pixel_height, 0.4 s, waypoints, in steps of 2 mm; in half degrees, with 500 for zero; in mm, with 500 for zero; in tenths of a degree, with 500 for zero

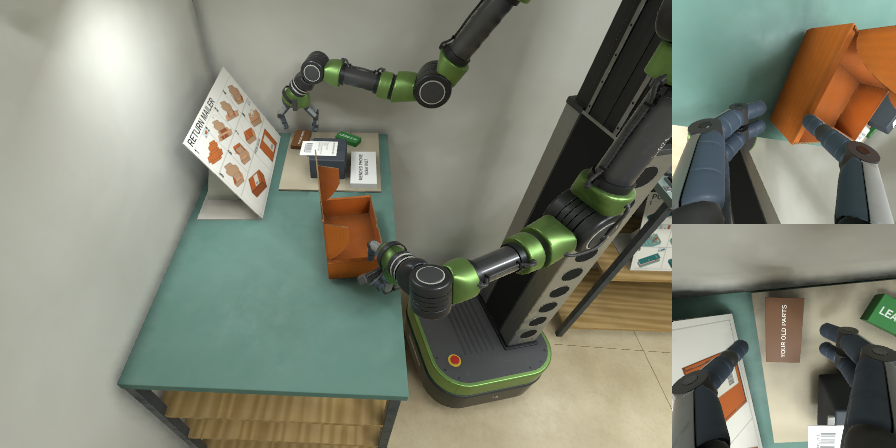R -137 709 1143, 1 98 19, 100 0 -4, 79, tips 0 -49 145, 12 47 147, -12 47 147. L 82 723 537, -21 84 49, -38 -53 75, 40, tips 0 30 145, 12 -28 147, -12 -28 147. Base. Camera 1646, -1 73 69, 100 2 0

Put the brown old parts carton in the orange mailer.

R300136443500500500467t500516500i500487500m500486500 L376269458498500498486t500491499i500501499m500500500 B500500500
